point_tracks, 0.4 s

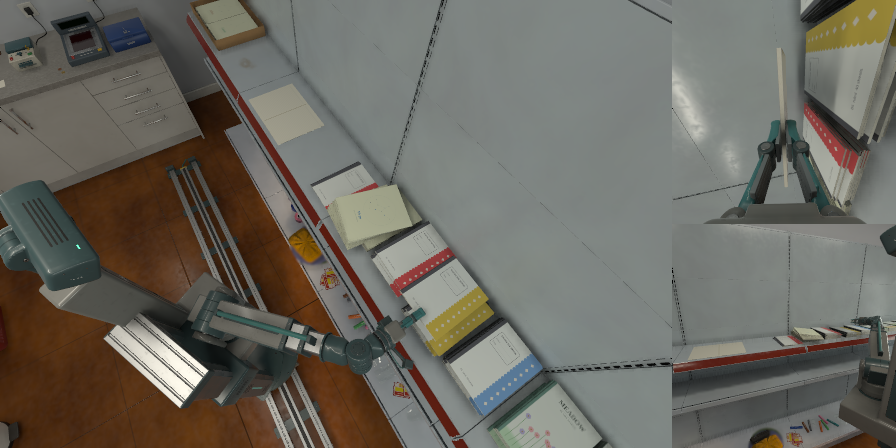R 253 275 940, 83 -40 39, -18 47 86, 4. Base. Camera 1115, 1 -46 -89
0: (388.0, 334.3, 0.893)
1: (419.5, 312.0, 0.930)
2: (416.3, 313.7, 0.951)
base: (0.000, 0.000, 0.000)

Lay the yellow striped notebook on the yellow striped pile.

0: (390.9, 348.2, 0.908)
1: (422.7, 326.0, 0.938)
2: (420.2, 326.9, 0.956)
